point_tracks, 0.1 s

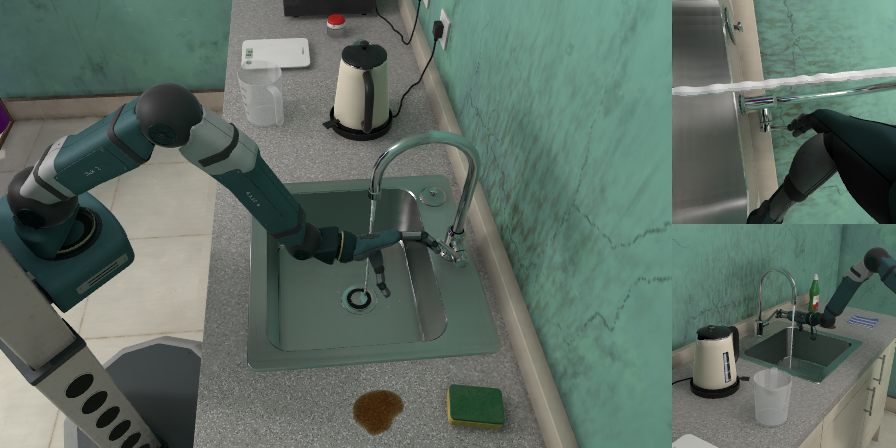R 157 98 1074, 68 70 19, 72 -69 -6, 96, tips 15 -22 118, 21 115 118, 5 114 120. Camera 1861, 1 -65 -76
0: (371.8, 229.5, 1.051)
1: (390.2, 289.3, 1.077)
2: (431.3, 251.1, 1.071)
3: (0.015, -0.022, 0.118)
4: (0.021, 0.115, 0.118)
5: (0.005, 0.114, 0.120)

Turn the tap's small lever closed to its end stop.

0: (382.3, 225.9, 1.044)
1: (401.0, 286.1, 1.070)
2: (442.2, 247.4, 1.063)
3: (0.014, -0.022, 0.118)
4: (0.021, 0.116, 0.118)
5: (0.004, 0.115, 0.120)
